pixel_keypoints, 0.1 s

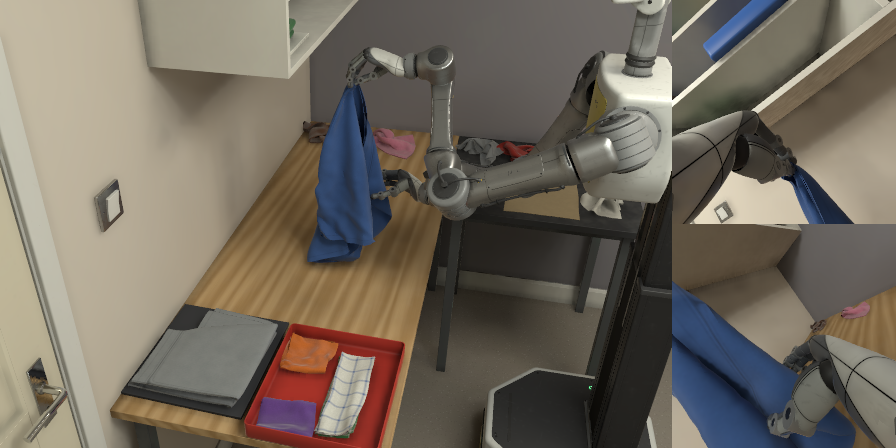R 111 -107 1982, -97 22 14, -1 -59 81, 62, tips 12 12 134, 25 90 135, 6 90 135, -12 91 132. L 47 -375 1788, -69 51 52, 68 70 22, 0, tips 18 -46 135, 27 -56 136, 8 -54 135, -11 -51 132. Base. Camera 1195, 0 -85 -53

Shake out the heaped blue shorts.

R575430500536457498534431502t500500500i500500500m500499500r500500500 L550242500519290500514282500t507454473i491527486m498512493r500500499 B500500500
